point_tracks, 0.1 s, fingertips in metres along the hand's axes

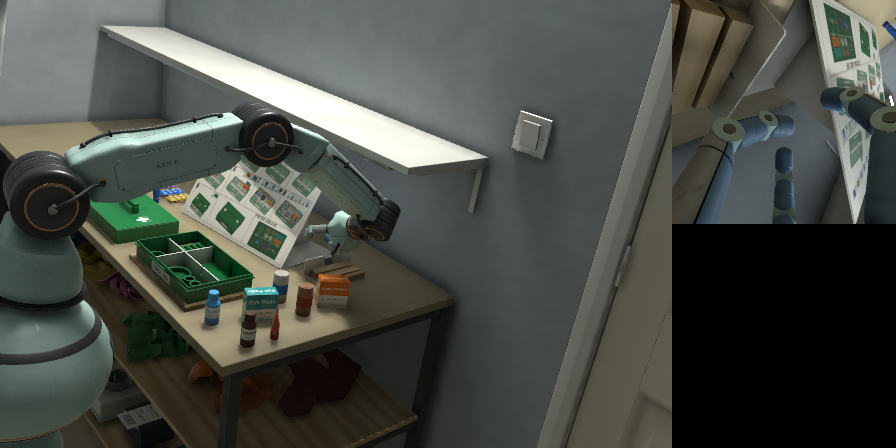R -21 34 1711, -45 18 88, -35 -94 1, 43, tips 0 2 139, 37 22 147, -37 22 147. Base. Camera 779, 14 -92 -38
0: (349.6, 228.6, 1.606)
1: (330.9, 249.0, 1.711)
2: (321.9, 224.9, 1.711)
3 thumb: (0.000, 0.002, 0.139)
4 index: (0.037, 0.022, 0.147)
5 middle: (-0.037, 0.022, 0.147)
base: (0.000, 0.000, 0.000)

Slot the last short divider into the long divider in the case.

0: (347.6, 225.4, 1.635)
1: (332.9, 258.2, 1.724)
2: (321.0, 235.9, 1.739)
3 thumb: (0.000, 0.003, 0.138)
5 middle: (-0.037, 0.022, 0.146)
